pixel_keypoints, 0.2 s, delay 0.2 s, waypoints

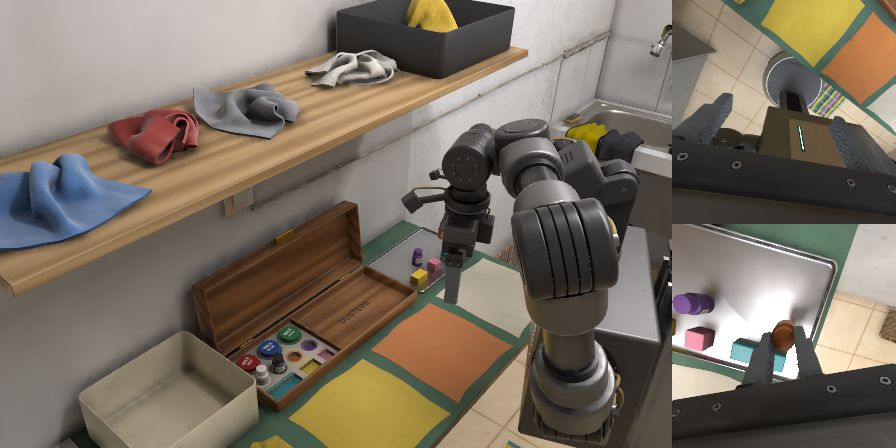R 327 -1 1892, -25 80 55, 23 -50 83, 23. L 200 83 1035, 0 86 52, 32 -49 81, 110. Base. Camera 1060, 0 -86 -52

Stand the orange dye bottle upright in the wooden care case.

R620443494605496496607489492 L627479499 B500500500
